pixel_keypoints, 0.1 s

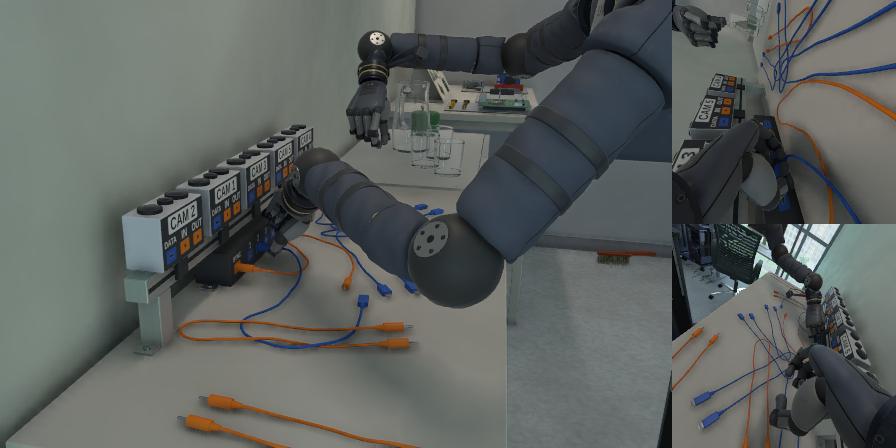R 91 -150 1317, 15 96 23, -32 27 -91, 16, tips 17 25 106, 17 69 108, 6 44 74, -10 40 66, -21 39 59. L -104 46 1086, -57 72 39, -20 33 -92, 0, tips 18 -37 106, 19 -54 108, 7 -45 63, -10 -43 56, -22 -42 51. Base. Camera 397, 1 -95 -31

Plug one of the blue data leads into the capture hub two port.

R536296500546384502542389498t500500500i500500500m500500500r500500500l500500500 L478461499436544499439537499t500493497i501507496m500500500r500500500l500500500 B500500500
